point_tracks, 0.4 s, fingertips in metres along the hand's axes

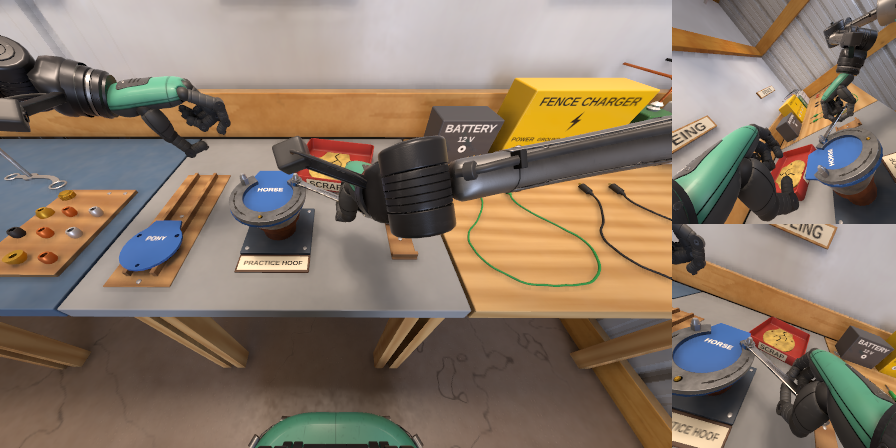R 6 -23 390, -29 49 82, 14 -83 54, 0, tips 17 44 105, 19 53 109, 6 46 62, -10 44 55, -22 42 50. L -202 -140 385, 51 45 73, -80 55 22, 16, tips 17 -25 106, 17 -69 108, 6 -44 74, -10 -40 66, -22 -39 59. Base. Head 0 34. Camera 371, 0 -68 -73
0: (366.7, 160.2, 0.291)
1: (337.7, 214.4, 0.384)
2: (339.2, 205.2, 0.395)
3 thumb: (0.017, 0.044, 0.105)
4 index: (0.019, 0.053, 0.109)
5 middle: (0.006, 0.046, 0.062)
6 ring: (-0.010, 0.044, 0.055)
7 little: (-0.022, 0.042, 0.050)
10: (136.1, 76.2, 0.296)
11: (210.1, 147.8, 0.388)
12: (224.5, 134.6, 0.381)
13 thumb: (0.017, -0.025, 0.106)
14 index: (0.017, -0.069, 0.108)
15 middle: (0.006, -0.044, 0.074)
16 ring: (-0.010, -0.040, 0.066)
17 little: (-0.022, -0.039, 0.059)
base: (0.000, 0.000, 0.000)
head: (-0.001, 0.600)

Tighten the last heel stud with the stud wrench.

0: (361.8, 166.2, 0.288)
1: (334.1, 218.9, 0.382)
2: (336.1, 209.7, 0.393)
3 thumb: (0.020, 0.060, 0.094)
4 index: (0.023, 0.035, 0.095)
5 middle: (0.006, 0.045, 0.063)
6 ring: (-0.010, 0.043, 0.056)
7 little: (-0.022, 0.042, 0.051)
10: (134.6, 76.2, 0.296)
11: (209.3, 147.8, 0.388)
12: (223.5, 134.6, 0.380)
13 thumb: (0.017, -0.026, 0.106)
14 index: (0.017, -0.069, 0.107)
16 ring: (-0.009, -0.040, 0.066)
17 little: (-0.021, -0.039, 0.059)
